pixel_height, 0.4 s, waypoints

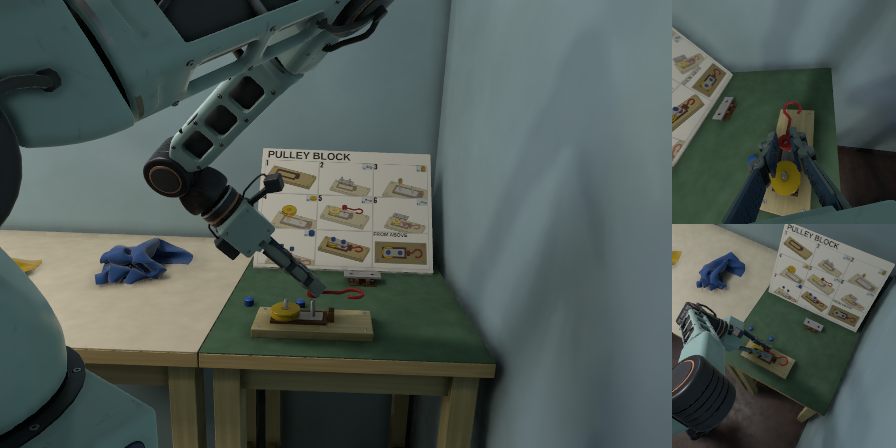R -33 278 684, 68 69 25, 35 -1 -94, 20. Base. Camera 364, 1 25 97, 100 -4 0

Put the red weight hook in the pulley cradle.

R309282082499500500493 B500500500
